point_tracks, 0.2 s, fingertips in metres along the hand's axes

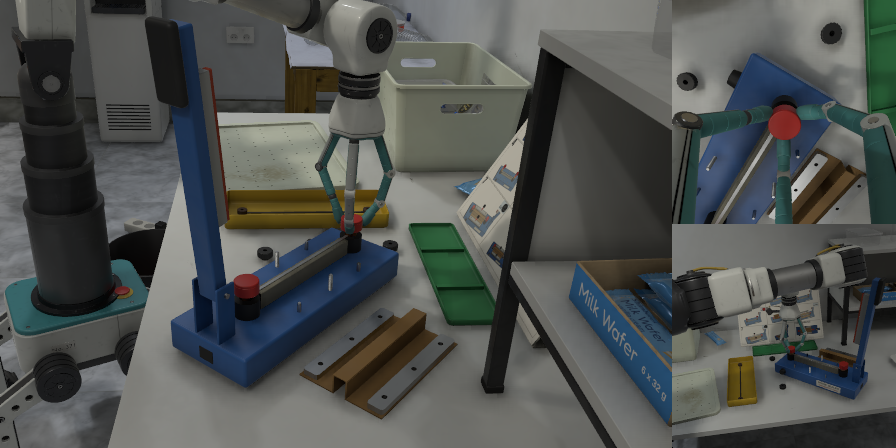R 24 -5 1074, -4 89 45, 80 30 -52, 28, tips 0 -20 199, 18 11 199, -18 10 199. Base. Camera 1282, 4 -89 -45
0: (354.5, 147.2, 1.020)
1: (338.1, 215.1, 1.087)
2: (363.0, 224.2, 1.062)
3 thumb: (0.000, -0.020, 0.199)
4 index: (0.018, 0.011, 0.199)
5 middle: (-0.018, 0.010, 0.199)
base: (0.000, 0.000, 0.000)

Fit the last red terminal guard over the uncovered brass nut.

0: (354.4, 148.2, 1.020)
1: (341.7, 217.4, 1.083)
2: (359.0, 223.7, 1.066)
3 thumb: (0.000, -0.003, 0.194)
4 index: (-0.005, -0.001, 0.190)
5 middle: (0.004, -0.003, 0.190)
